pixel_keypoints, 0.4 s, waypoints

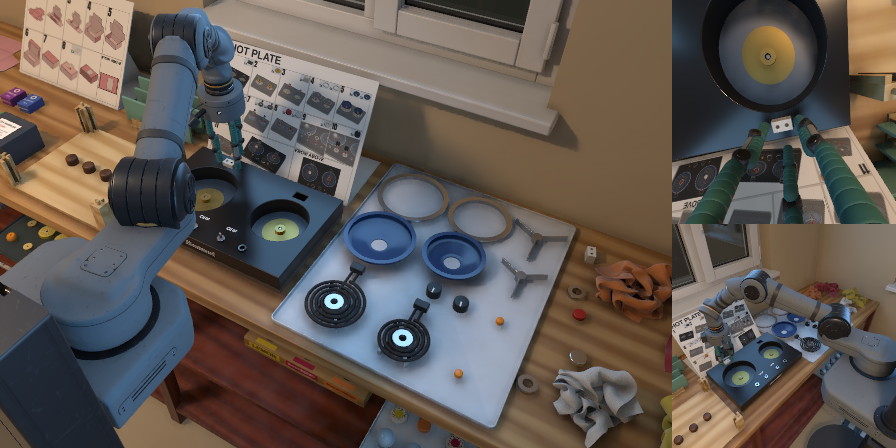R -254 -164 1456, 1 68 73, -100 1 0, 46. Base. Camera 982, 1 -71 -70

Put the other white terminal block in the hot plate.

R390331489409391490388391491
